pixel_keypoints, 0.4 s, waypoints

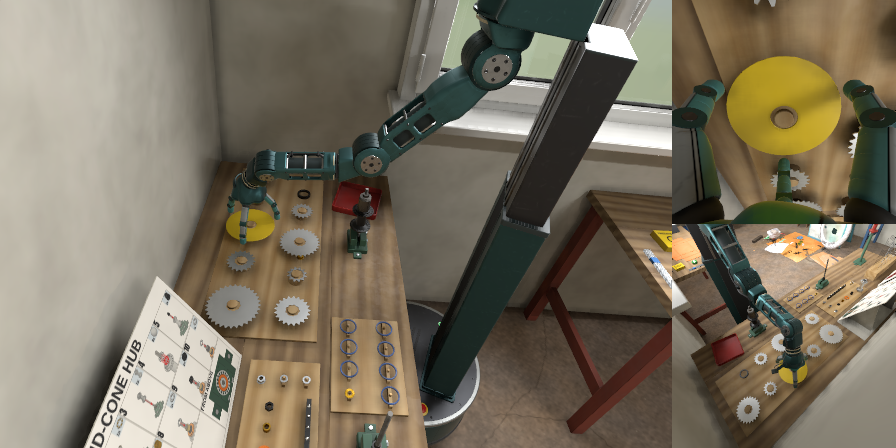R -255 -9 1287, -10 75 66, 80 45 -39, 147, tips 0 -82 153, 71 41 153, -71 41 153. Base. Camera 914, 11 -74 -66

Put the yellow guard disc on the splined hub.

R413446500396478498433511503t500512500i491495500m509495500 B500500500
